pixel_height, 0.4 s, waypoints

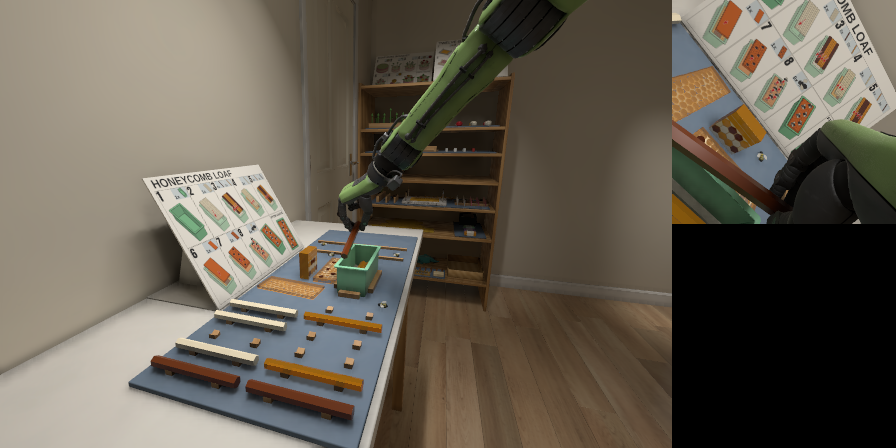R 50 197 758, 9 93 35, -95 -2 30, 9, tips 15 35 125, 24 59 126, 6 60 125, -10 43 56. Base. Camera 330, 0 25 97, 100 1 0

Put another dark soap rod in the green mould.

R355232114514501496491t501514496i499492498m500495498r500500500 B500500500
